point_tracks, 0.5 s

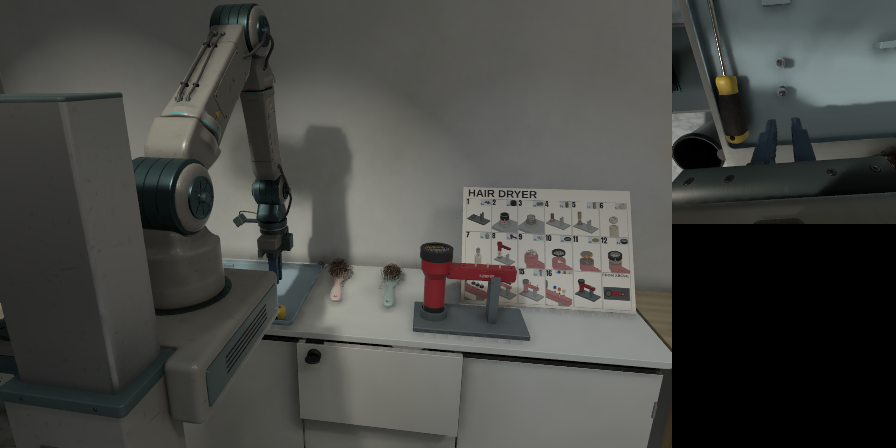R -149 132 1173, 2 95 31, 17 -31 93, 16. Base. Camera 557, -2 -95 -31
0: (272.3, 230.6, 1.135)
1: (273.1, 279.1, 1.156)
2: (277.4, 273.0, 1.190)
base: (0.000, 0.000, 0.000)

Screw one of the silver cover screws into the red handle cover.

0: (262.0, 237.2, 1.147)
1: (262.6, 285.2, 1.168)
2: (267.2, 279.0, 1.202)
